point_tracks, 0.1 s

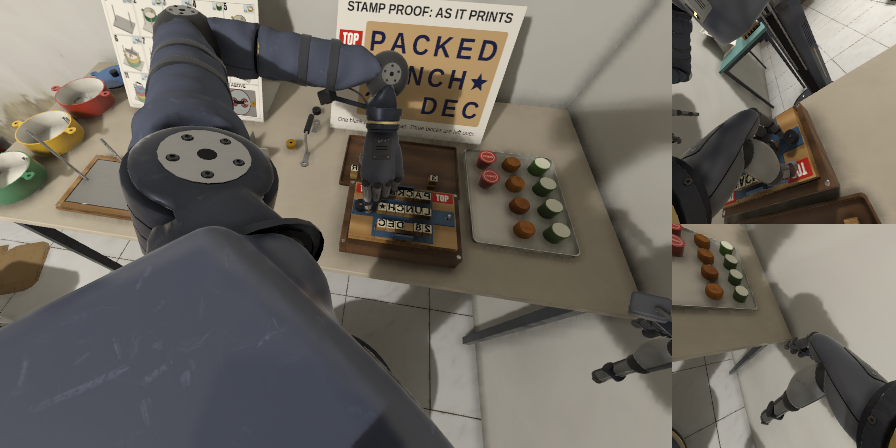R 420 184 399, 0 50 87, 83 -48 28, 96, tips 15 -12 123, 21 106 124, 4 106 125, -13 107 122, -28 104 102. L 66 -62 577, 0 50 87, 4 -87 50, 25, tips 15 -22 124, 13 -81 126, 7 -43 74, -10 -40 66, -21 -39 60. Base. Head 56 60. Camera 548, 0 -50 -87
0: (725.2, 338.1, 0.295)
1: (601.2, 374.7, 0.382)
2: (643.9, 325.8, 0.415)
3: (0.015, -0.012, 0.123)
4: (0.021, 0.106, 0.124)
5: (0.004, 0.106, 0.125)
6: (-0.013, 0.107, 0.122)
7: (-0.028, 0.104, 0.102)
10: (373.4, 152.7, 0.473)
11: (366.3, 185.3, 0.589)
12: (366.7, 202.6, 0.566)
13: (0.015, -0.022, 0.124)
14: (0.013, -0.081, 0.126)
15: (0.007, -0.043, 0.074)
16: (-0.010, -0.040, 0.066)
17: (-0.021, -0.039, 0.060)
base: (0.000, 0.000, 0.000)
head: (0.977, 1.047)

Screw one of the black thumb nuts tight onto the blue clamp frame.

0: (725.0, 338.0, 0.295)
1: (601.2, 374.7, 0.382)
2: (643.8, 325.8, 0.415)
10: (371.5, 154.5, 0.471)
11: (364.7, 187.2, 0.586)
12: (365.1, 204.1, 0.565)
14: (0.014, -0.076, 0.126)
17: (-0.021, -0.039, 0.059)
head: (0.976, 1.047)
